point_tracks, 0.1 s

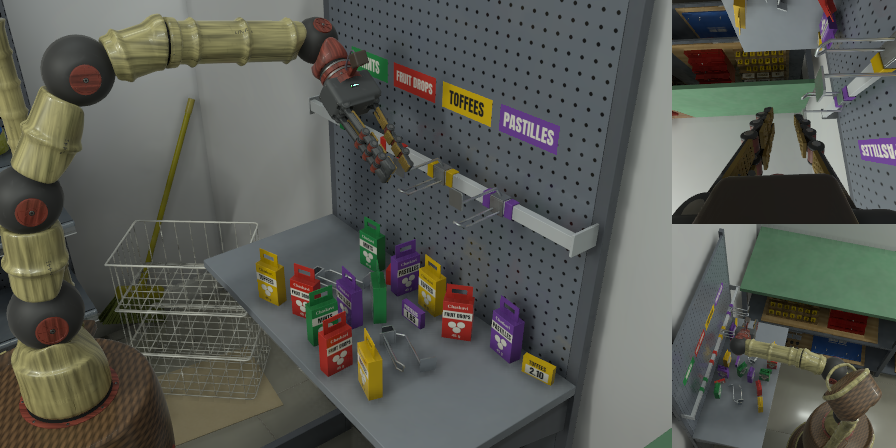R 98 -103 1208, 49 82 -30, 83 -32 47, 31. Base. Camera 924, -4 -86 -51
0: (357.7, 106.9, 1.243)
1: (381.0, 166.0, 1.196)
2: (404.5, 157.7, 1.219)
base: (0.000, 0.000, 0.000)

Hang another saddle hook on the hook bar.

0: (333.7, 106.5, 1.262)
1: (346.5, 171.0, 1.219)
2: (383.7, 157.9, 1.258)
